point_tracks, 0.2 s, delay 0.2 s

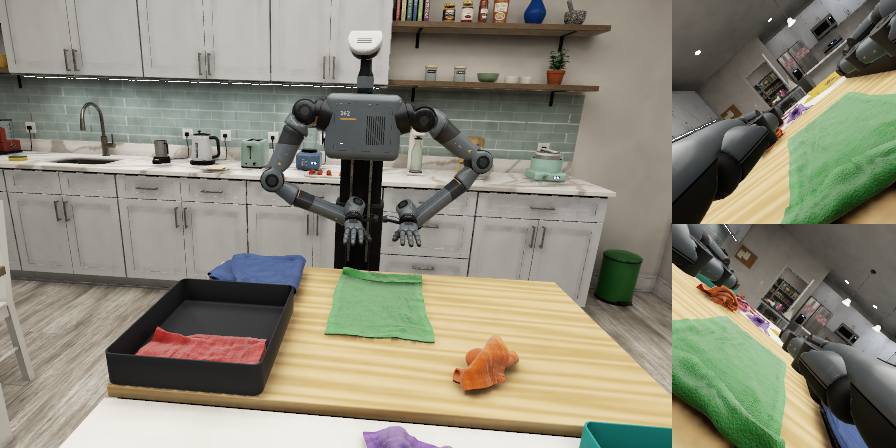R 73 104 1533, -6 98 -19, -5 -20 -98, 30, tips 62 101 75, 33 142 97, 6 152 102, -22 142 100. L 248 111 1513, -6 97 -22, 6 22 97, 28, tips 58 -103 74, 33 -142 96, 6 -153 101, -22 -144 97. Base. Camera 1388, 3 -96 -28
0: (356.7, 219.4, 1.556)
1: (355.0, 252.2, 1.557)
2: (354.9, 250.4, 1.508)
3: (0.062, 0.101, 0.075)
4: (0.033, 0.142, 0.097)
5: (0.006, 0.152, 0.102)
6: (-0.022, 0.142, 0.100)
10: (404.2, 221.3, 1.539)
11: (402.8, 254.5, 1.537)
12: (404.2, 252.6, 1.490)
13: (0.058, -0.103, 0.074)
14: (0.033, -0.142, 0.096)
15: (0.006, -0.153, 0.101)
16: (-0.022, -0.144, 0.097)
base: (0.000, 0.000, 0.000)

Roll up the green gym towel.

0: (356.7, 219.3, 1.556)
1: (354.9, 252.1, 1.556)
2: (354.9, 250.4, 1.509)
3: (0.060, 0.103, 0.074)
4: (0.034, 0.143, 0.096)
5: (0.006, 0.153, 0.101)
6: (-0.022, 0.145, 0.095)
10: (404.2, 221.3, 1.539)
11: (402.5, 255.1, 1.550)
12: (404.7, 252.0, 1.476)
13: (0.075, -0.041, 0.112)
14: (0.030, -0.115, 0.119)
15: (0.006, -0.123, 0.121)
16: (-0.021, -0.132, 0.109)
